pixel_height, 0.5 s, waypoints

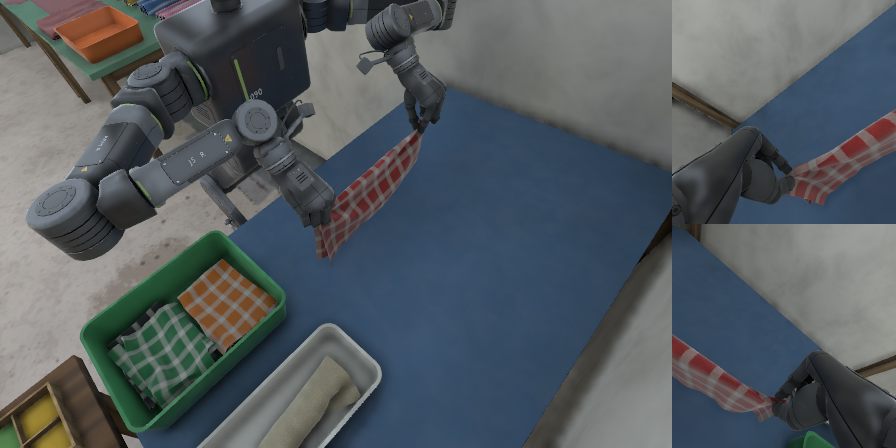R -94 563 451, 0 100 -1, 74 -1 -67, 0, tips 14 33 125, 17 47 124, 6 44 65, -10 42 57, -21 41 52. L 132 562 704, 0 100 -1, -74 0 67, 0, tips 14 -35 125, 17 -50 125, 6 -44 67, -10 -42 60, -21 -41 54. Base. Camera 740, -9 79 61, 99 12 0

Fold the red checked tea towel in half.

R315218174500499501500t501510497i501494497m500500500r500500500l501499501 L413126175500500500501t501494498i501506498m500500500r500500500l500500500 B500500500
